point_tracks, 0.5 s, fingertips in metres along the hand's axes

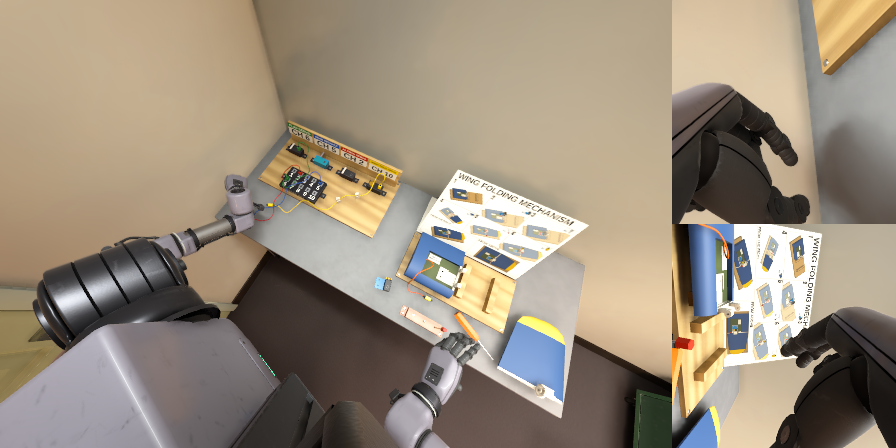R 317 355 579, 86 21 47, 14 -97 19, 96, tips 15 -12 123, 26 105 124, 5 106 125, -16 106 122, -40 102 103. L -407 -127 918, -57 23 79, -2 95 -30, 14, tips 15 -26 124, 22 -67 126, 5 -44 74, -11 -40 66, -27 -38 59. Base. Head 46 69. Camera 873, 0 -36 -93
0: (426.5, 364.1, 0.523)
1: (456.8, 385.4, 0.568)
2: (458.3, 336.4, 0.590)
3 thumb: (0.015, -0.012, 0.123)
4 index: (0.026, 0.105, 0.124)
5 middle: (0.005, 0.106, 0.125)
6 ring: (-0.016, 0.106, 0.122)
7 little: (-0.040, 0.102, 0.103)
10: (242.9, 180.8, 0.824)
11: (235.0, 195.8, 0.913)
12: (236.3, 188.1, 0.923)
13 thumb: (0.015, -0.026, 0.124)
14 index: (0.022, -0.067, 0.126)
15 middle: (0.005, -0.044, 0.074)
16 ring: (-0.011, -0.040, 0.066)
17 little: (-0.027, -0.038, 0.059)
base: (0.000, 0.000, 0.000)
head: (0.801, 1.198)

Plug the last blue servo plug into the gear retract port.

0: (426.6, 364.1, 0.523)
1: (456.9, 385.4, 0.568)
2: (458.3, 336.4, 0.590)
10: (242.8, 184.8, 0.832)
11: (231.5, 198.1, 0.914)
12: (232.6, 190.2, 0.924)
13 thumb: (0.016, -0.025, 0.124)
16 ring: (-0.012, -0.040, 0.066)
17 little: (-0.027, -0.037, 0.059)
